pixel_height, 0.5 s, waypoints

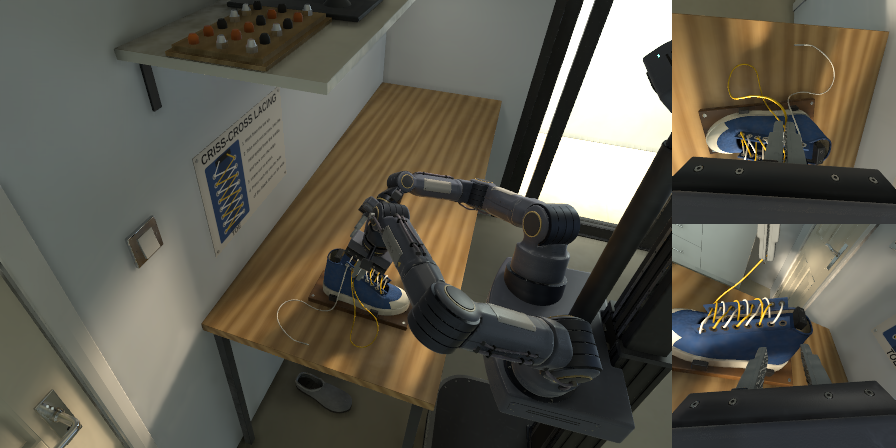R 78 882 960, -57 42 -71, -78 -56 29, 42. L 61 841 783, -28 95 13, -85 -31 43, 3. Base. Camera 1047, 0 65 76, 100 0 0

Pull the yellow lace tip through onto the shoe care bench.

R360238166 L350254207504489505501 B500500500
